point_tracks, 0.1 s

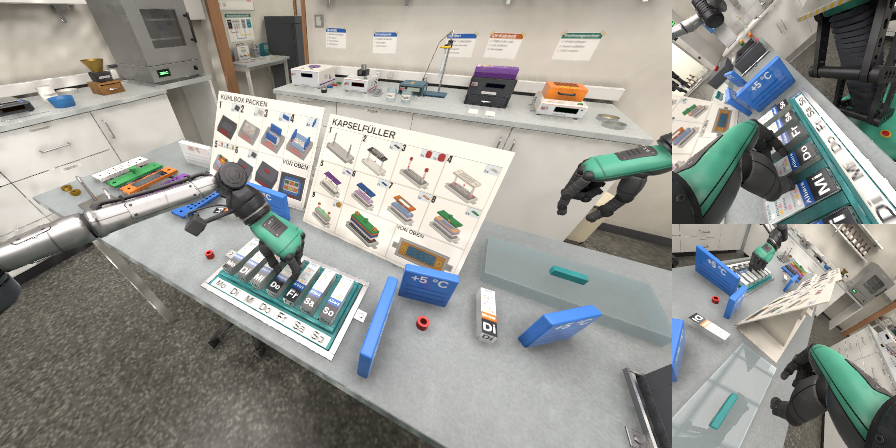R 471 -22 469, 0 76 65, -90 -29 33, 17, tips 15 24 124, 15 70 126, 6 43 74, -10 40 66, -21 39 59. L -109 106 525, 1 76 65, -89 -29 35, 16, tips 15 -25 124, 15 -67 125, 7 -45 63, -10 -43 56, -22 -42 51. Base. Head 3 36. Camera 1341, 0 -75 -66
0: (626.5, 153.0, 0.391)
1: (589.5, 214.2, 0.463)
2: (565.8, 208.8, 0.475)
3: (0.015, 0.024, 0.124)
4: (0.015, 0.070, 0.126)
5: (0.006, 0.043, 0.074)
6: (-0.010, 0.040, 0.066)
7: (-0.021, 0.039, 0.059)
10: (275.5, 231.1, 0.447)
11: (278.4, 268.7, 0.531)
12: (291.7, 274.7, 0.519)
13: (0.015, -0.025, 0.124)
14: (0.015, -0.067, 0.125)
15: (0.007, -0.045, 0.063)
16: (-0.010, -0.043, 0.056)
17: (-0.022, -0.042, 0.051)
base: (0.000, 0.000, 0.000)
head: (0.051, 0.627)

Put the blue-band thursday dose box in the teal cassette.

0: (626.3, 153.0, 0.391)
1: (589.2, 214.1, 0.463)
2: (565.9, 208.9, 0.475)
4: (0.015, 0.069, 0.126)
7: (-0.021, 0.040, 0.059)
10: (275.1, 230.9, 0.447)
11: (276.6, 268.0, 0.533)
12: (292.7, 275.2, 0.518)
13: (0.015, -0.021, 0.124)
14: (0.015, -0.073, 0.125)
16: (-0.010, -0.044, 0.055)
